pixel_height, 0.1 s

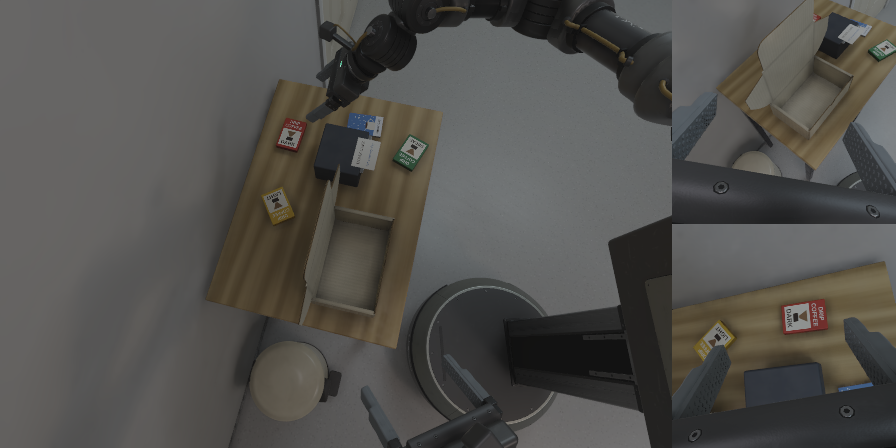R -56 747 505, -64 77 3, 17 11 98, 99. L 82 550 -45, -42 61 67, 91 29 30, 110. Base. Camera 953, -2 96 28, 100 2 0

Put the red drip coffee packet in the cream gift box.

R307107157503505493500 L410381403500500500500 B500500500
